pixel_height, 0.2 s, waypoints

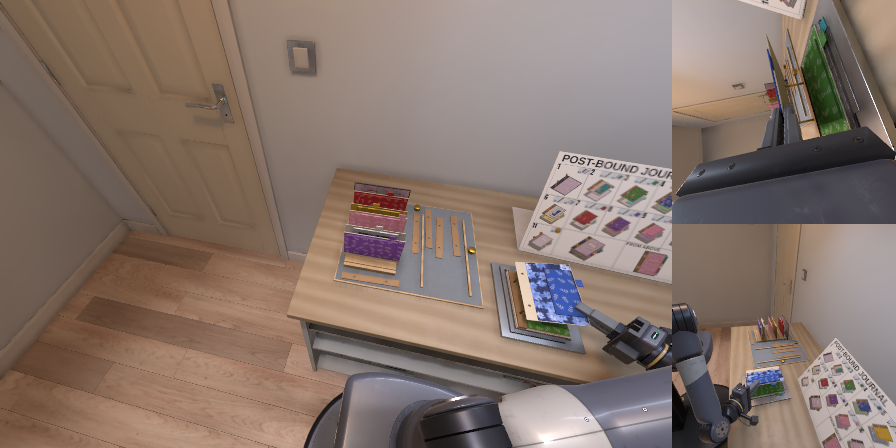R 568 636 268, -59 16 79, 21 98 -4, 5. Base. Camera 732, 0 77 64, 100 0 0

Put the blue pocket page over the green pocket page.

R579309093500500500495 B500500500
